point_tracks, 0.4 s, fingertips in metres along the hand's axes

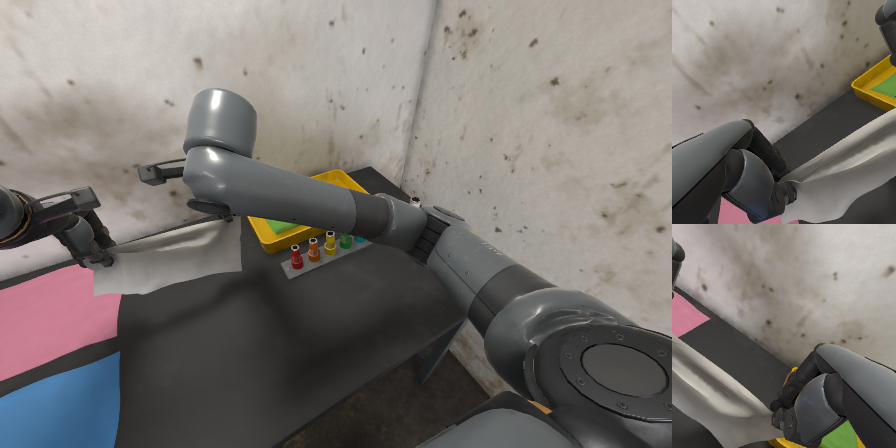R -209 -23 494, -6 75 66, -50 -60 63, 0, tips 15 35 122, 23 45 123, 6 46 124, -13 48 121. L -373 49 424, 4 71 70, 52 59 -62, 0, tips 16 -36 122, 24 -51 125, 6 -54 124, -13 -48 121. Base. Camera 1311, 0 -74 -68
0: (207.1, 152.0, 0.415)
1: (225.4, 213.9, 0.488)
2: (222.9, 207.9, 0.501)
3 thumb: (0.015, 0.035, 0.122)
4 index: (0.023, 0.045, 0.123)
5 middle: (0.006, 0.046, 0.124)
6 ring: (-0.013, 0.048, 0.121)
10: (44.3, 195.2, 0.340)
11: (104.5, 257.6, 0.418)
12: (104.9, 249.4, 0.430)
13 thumb: (0.016, -0.036, 0.122)
14 index: (0.024, -0.051, 0.125)
15 middle: (0.006, -0.054, 0.124)
16 ring: (-0.013, -0.048, 0.121)
base: (0.000, 0.000, 0.000)

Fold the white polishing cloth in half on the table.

0: (206.8, 154.8, 0.434)
1: (224.3, 214.3, 0.506)
2: (221.9, 208.6, 0.519)
3 thumb: (0.020, 0.063, 0.110)
4 index: (0.022, 0.029, 0.114)
5 middle: (0.006, 0.037, 0.119)
6 ring: (-0.012, 0.048, 0.121)
10: (66.4, 209.3, 0.371)
11: (118.7, 264.9, 0.449)
12: (118.5, 257.2, 0.461)
13 thumb: (0.021, -0.066, 0.108)
14 index: (0.022, -0.027, 0.113)
15 middle: (0.006, -0.044, 0.119)
